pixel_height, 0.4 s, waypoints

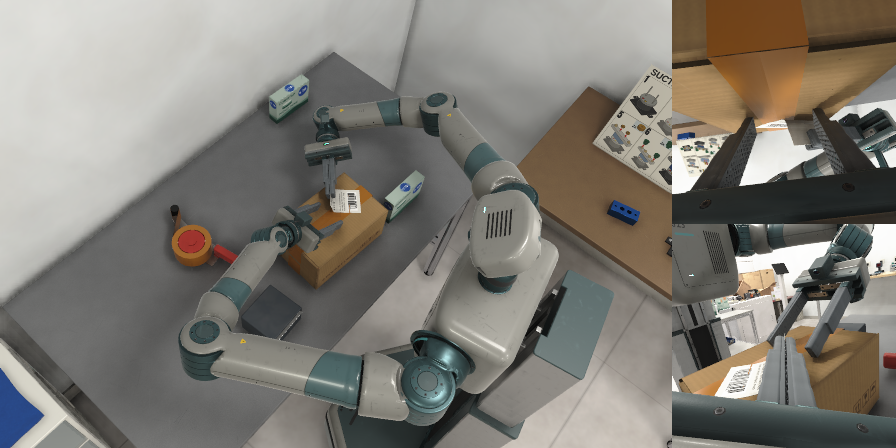R 104 1407 942, 5 0 -100, -95 32 -5, 0. L 96 1425 877, 57 53 63, -75 0 67, 71. Base. Camera 1574, 7 86 51, 100 -8 0

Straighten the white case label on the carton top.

R329191168500500500499 L326216147499500500500 B499500500
